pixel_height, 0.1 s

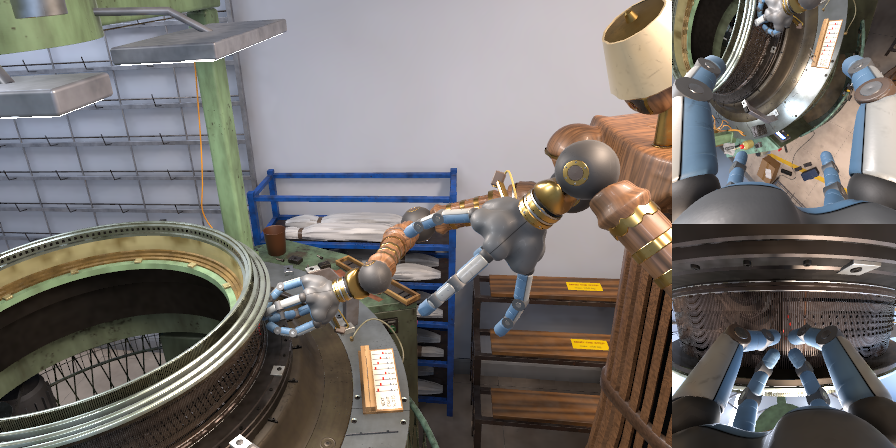R -221 773 1164, -94 33 -2, -22 -67 -71, 25, tips 0 -21 179, 21 1 179, 0 24 180, -24 1 180. L 170 487 815, -55 76 34, 57 4 82, 195, tips 0 110 179, 110 0 179, 0 -110 179, -110 0 179. Camera 996, -3 41 91, 100 7 0

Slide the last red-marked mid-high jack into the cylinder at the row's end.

R271316222500500498498t500500500i499500500m500498500r502500500 L456277510500500500500
